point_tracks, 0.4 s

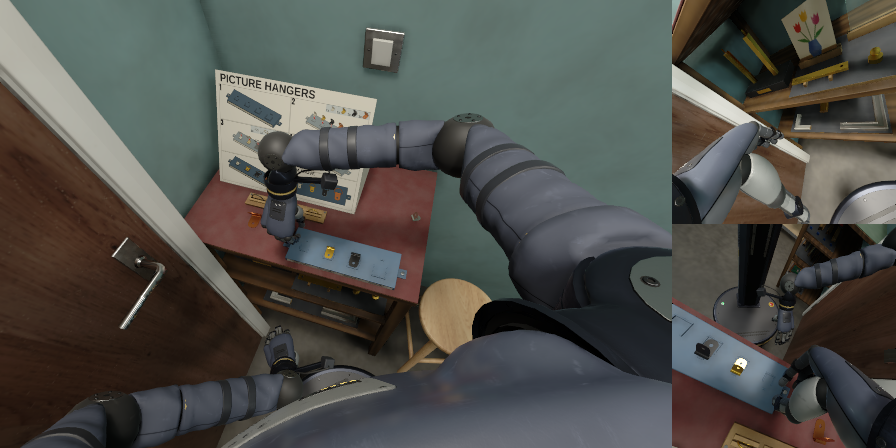R -88 15 692, 19 22 96, -33 93 -15, 5, tips 15 32 124, 16 61 125, 7 43 74, -10 40 66, -22 39 60. L -130 365 829, 0 54 84, 37 78 -50, 96, tips 15 12 123, 21 -106 124, 4 -106 125, -13 -107 122, -28 -104 102. Base. Head -22 57. Camera 1536, 0 -54 -84
0: (279.5, 217.4, 0.577)
1: (300.0, 224.4, 0.694)
2: (296.3, 234.2, 0.690)
3: (0.015, 0.032, 0.124)
4: (0.016, 0.061, 0.125)
5: (0.007, 0.043, 0.074)
6: (-0.010, 0.040, 0.066)
7: (-0.022, 0.039, 0.060)
10: (283.2, 343.0, 0.728)
11: (295.6, 372.2, 0.800)
12: (283.9, 331.3, 0.858)
13: (0.015, 0.012, 0.123)
14: (0.021, -0.106, 0.124)
15: (0.004, -0.106, 0.125)
16: (-0.013, -0.107, 0.122)
17: (-0.028, -0.104, 0.102)
base: (0.000, 0.000, 0.000)
head: (-0.375, 1.003)

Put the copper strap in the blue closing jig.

0: (245.0, 204.7, 0.596)
1: (263.5, 210.2, 0.716)
2: (260.6, 219.8, 0.713)
3: (0.015, 0.033, 0.124)
4: (0.016, 0.060, 0.125)
5: (0.007, 0.043, 0.073)
7: (-0.021, 0.039, 0.060)
head: (-0.374, 1.001)
